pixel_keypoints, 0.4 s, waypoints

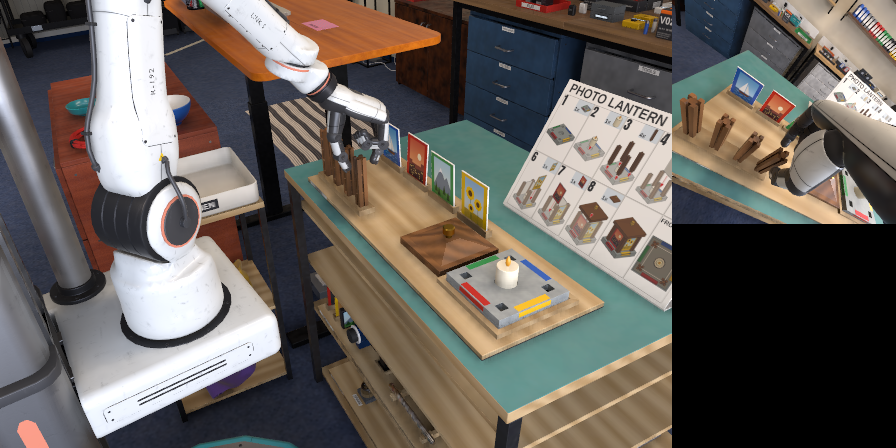R 53 -140 1235, 8 84 54, 91 -28 30, 26, tips 21 34 176, 22 100 178, 9 62 105, -14 57 94, -30 55 84. Base. Camera 688, -7 -84 -54

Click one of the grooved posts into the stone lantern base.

R521329502516410503531403502t500504500i500496500m500500500r500500500l500500500 B500500500
